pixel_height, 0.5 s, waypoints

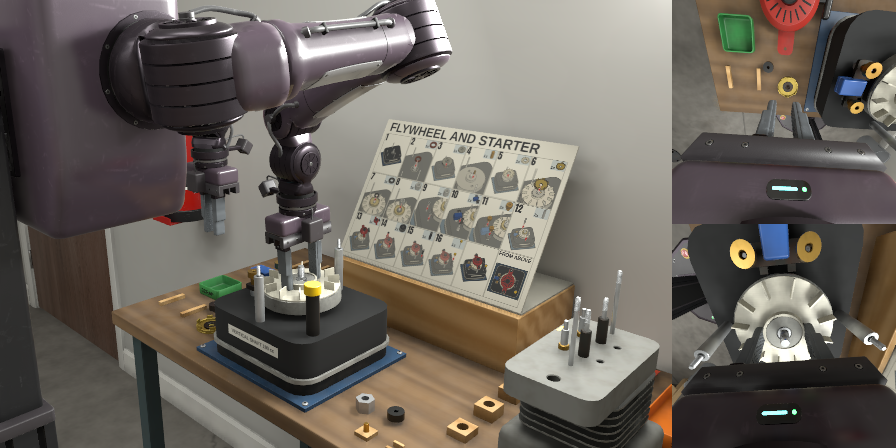R -60 446 1104, 3 100 3, 70 -4 71, 55. L -233 401 1247, 0 100 0, 71 -1 -70, 20. Base. Camera 598, 0 30 95, 100 0 0

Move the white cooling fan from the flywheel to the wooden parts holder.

R301272158491500509492 L213226198500500500501 B500500500
